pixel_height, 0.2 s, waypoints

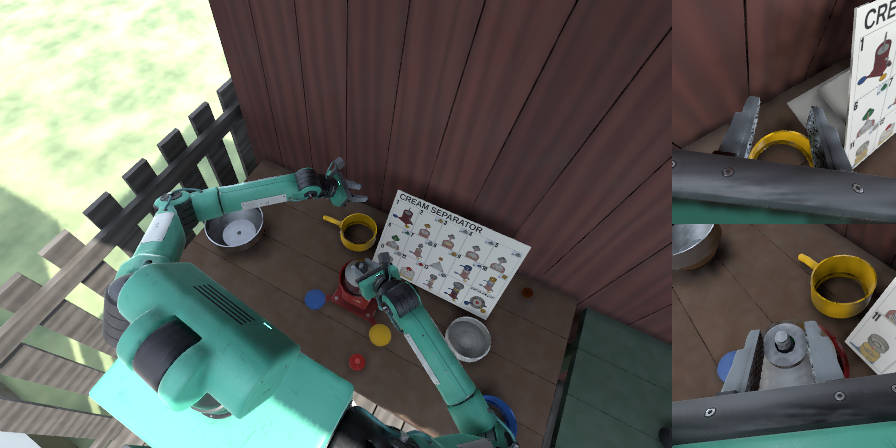R 57 994 474, -41 57 71, 87 0 50, 37. L 62 996 742, 78 57 26, 32 0 -95, 43. Base. Camera 1227, -2 85 53, 100 2 0

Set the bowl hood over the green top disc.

R361266231499501500515 L359192230 B500500500
